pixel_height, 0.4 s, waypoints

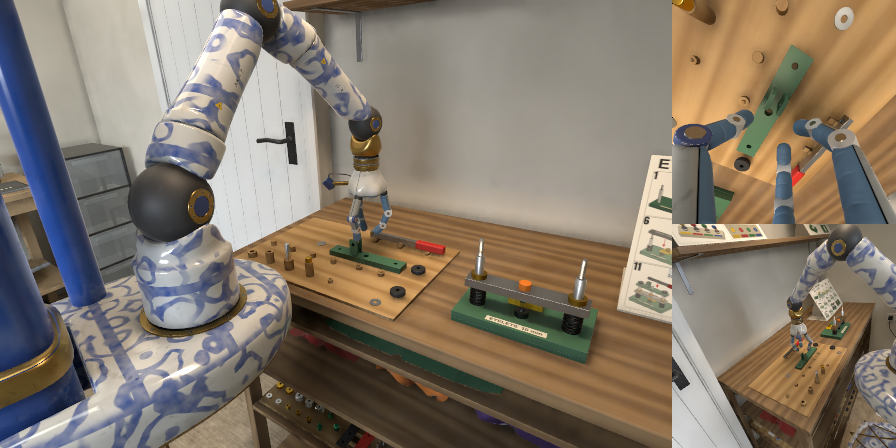R 57 379 896, 0 100 1, 59 0 81, 42, tips 0 -47 147, 18 10 148, -18 10 148. Base. Camera 464, -2 38 93, 100 6 0

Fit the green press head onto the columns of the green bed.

R367227086500500500492t500495500i492496499m508496499 B500500500
